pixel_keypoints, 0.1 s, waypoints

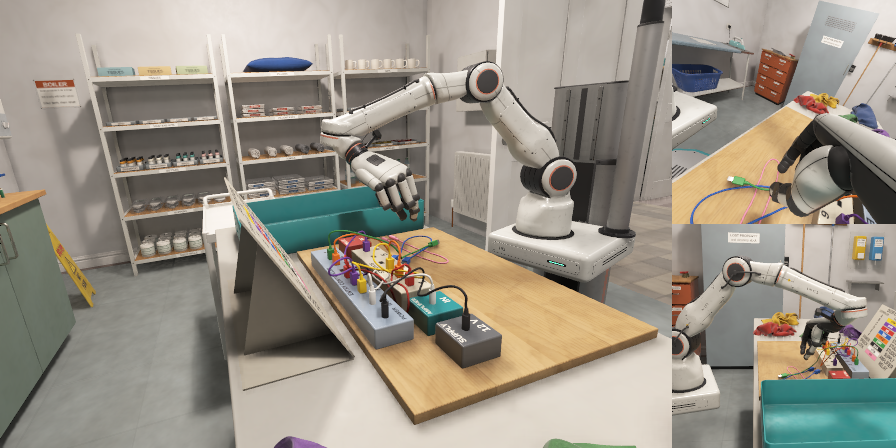R 188 -27 961, 40 86 30, 50 7 -87, 6, tips 21 46 177, 22 86 178, 9 62 106, -14 57 94, -30 55 84. Base. Camera 388, -6 -96 -29

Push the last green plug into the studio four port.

R556435499571486519581489513t500500500i500501500m500499501r500500500l501499499 B500500500
